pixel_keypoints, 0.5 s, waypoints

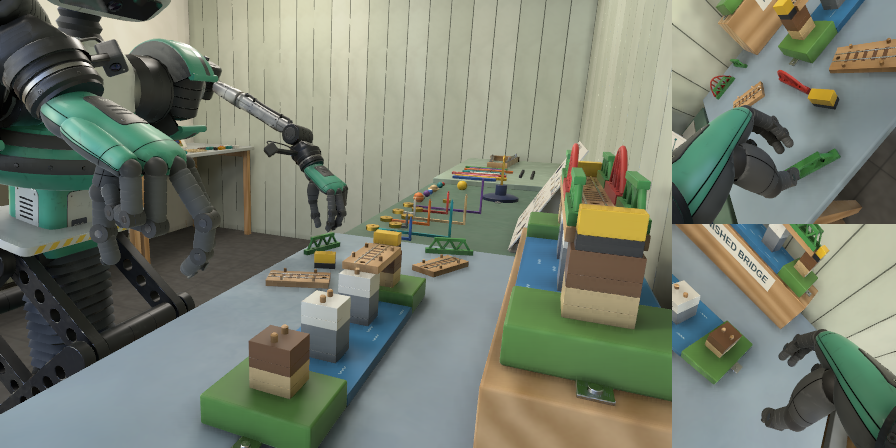R -158 25 422, -2 97 23, 98 7 -21, 65, tips 16 6 124, 24 87 125, 6 86 125, -10 41 65, -21 39 60. L -27 -1 1139, -1 97 23, -73 -16 66, 25, tips 15 -27 124, 24 -67 125, 6 -67 126, -10 -40 66, -22 -39 60. Base. Camera 331, 2 -97 -23

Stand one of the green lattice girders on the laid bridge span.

R307330499276538498360549500t500501500i500500500m500500500r500500500l501500500 L487422506479495509495501505t500500500i500500500m500500500r500500500l500501500 B500500500
